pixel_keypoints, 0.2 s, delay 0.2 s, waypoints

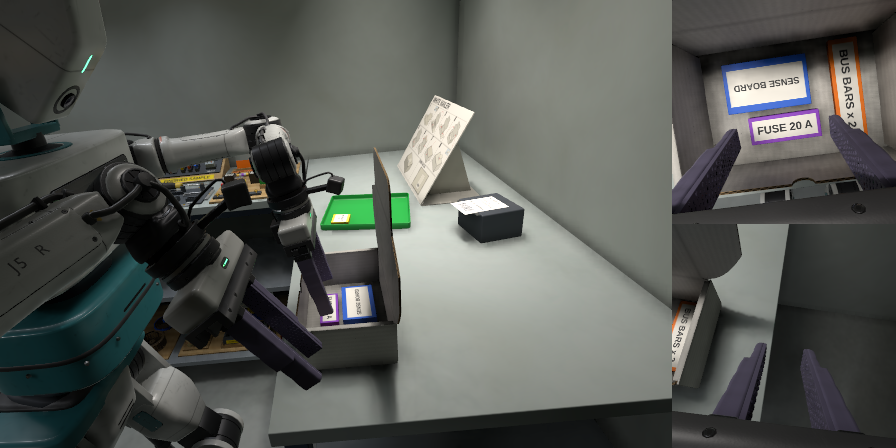R -33 158 448, 65 69 33, 2 41 -91, 39. L -20 123 716, 30 86 40, 2 42 -91, 97. Base. Camera 467, -10 -90 -42

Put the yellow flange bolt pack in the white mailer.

R395604501 L464470481486582485486535480 B500500500
